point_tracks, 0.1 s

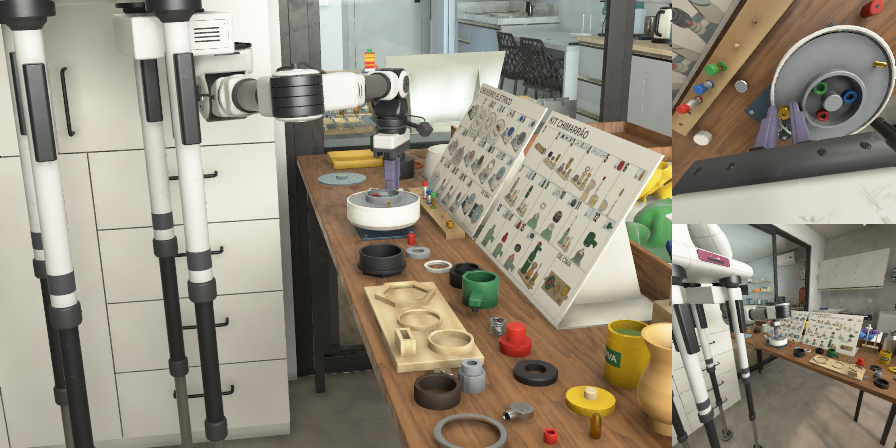R 125 -85 1770, 4 96 29, -40 28 -87, 17. Base. Camera 527, -3 -96 -29
0: (390.7, 130.9, 1.735)
1: (394.2, 182.6, 1.786)
2: (388.7, 186.5, 1.754)
base: (0.000, 0.000, 0.000)

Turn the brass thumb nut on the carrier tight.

0: (390.9, 130.8, 1.735)
1: (396.2, 183.4, 1.778)
2: (386.9, 185.6, 1.762)
